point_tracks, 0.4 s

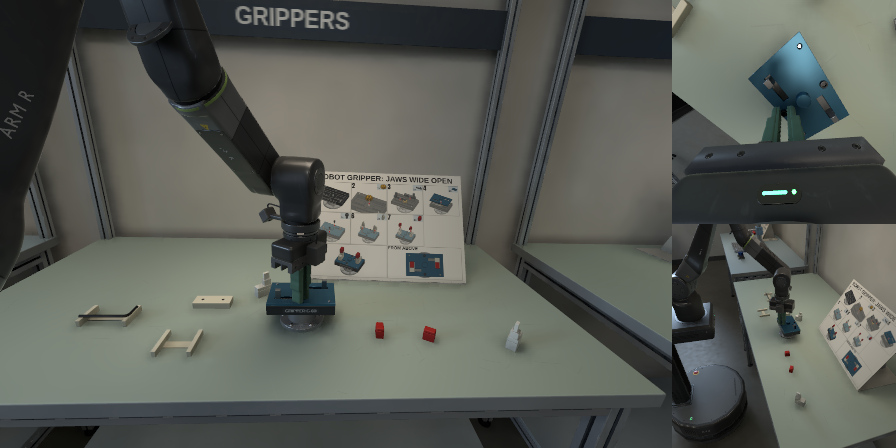R -68 136 587, -4 95 31, 51 -25 82, 9. Base. Camera 396, 4 -95 -32
0: (299.8, 235.2, 0.549)
1: (295.2, 296.5, 0.575)
2: (304.2, 289.9, 0.599)
base: (0.000, 0.000, 0.000)

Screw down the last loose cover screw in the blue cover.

0: (299.8, 235.6, 0.550)
1: (294.7, 293.7, 0.586)
2: (305.2, 293.2, 0.589)
